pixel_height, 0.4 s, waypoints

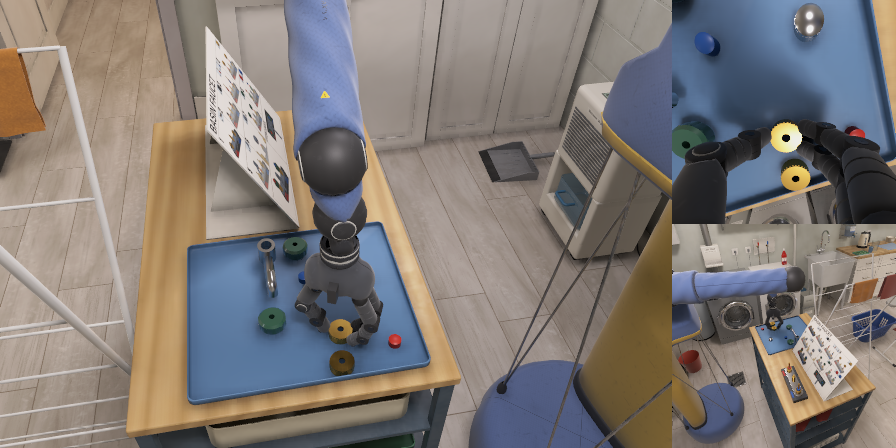R 7 810 600, 0 100 0, 97 0 -25, 32, tips 0 -27 176, 15 27 178, -15 27 178. Camera 837, 0 69 73, 100 0 0

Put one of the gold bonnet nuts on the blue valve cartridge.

R338316051500499500486t500509498i500494498m500495498
